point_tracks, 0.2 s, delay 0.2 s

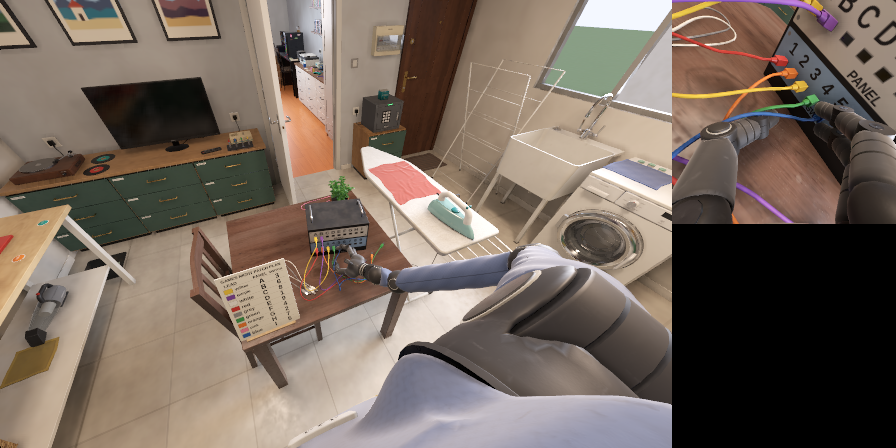R 5 174 1181, -63 -15 76, 47 -86 22, 47, tips 0 -18 177, 15 50 179, -15 53 178. Base. Camera 1736, 0 -72 -69
0: (352.5, 264.5, 1.090)
1: (332.8, 263.7, 1.174)
2: (339.0, 251.8, 1.189)
3: (0.000, -0.018, 0.177)
4: (0.015, 0.050, 0.179)
5: (-0.015, 0.053, 0.178)
base: (0.000, 0.000, 0.000)

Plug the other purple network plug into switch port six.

0: (359.8, 266.3, 1.069)
1: (339.5, 264.9, 1.153)
2: (345.2, 253.9, 1.167)
3: (0.000, -0.019, 0.177)
4: (0.015, 0.045, 0.178)
5: (-0.015, 0.045, 0.178)
